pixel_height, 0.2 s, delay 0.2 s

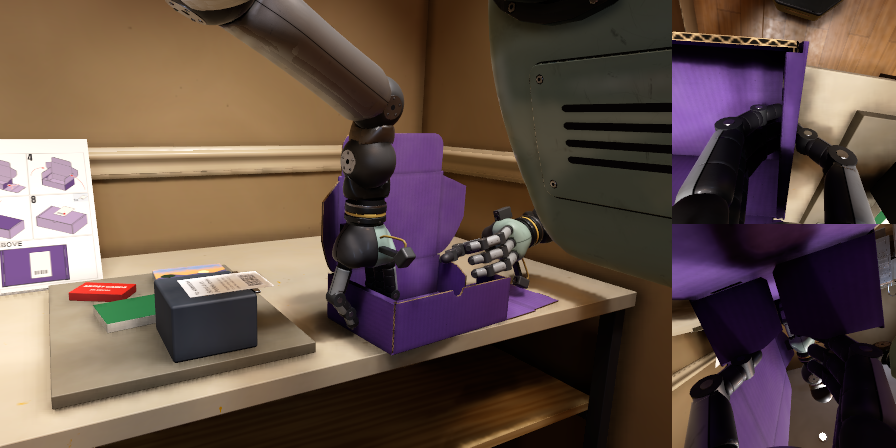R 223 236 871, -84 19 -50, 47 -21 -86, 53, tips 0 -35 145, 23 35 147, 0 35 147, -23 35 146. L 41 292 735, -2 100 4, -84 1 -55, 3, tips 0 12 144, 23 -9 146, 0 -9 146, -23 -8 146. Base. Camera 321, 0 20 98, 100 -2 0

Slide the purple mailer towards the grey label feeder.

R457268079498506498501t500498500i500500500m500500500r500500500 L340324030500506501497t500473483i500517493m500515493r500516492 B500500500
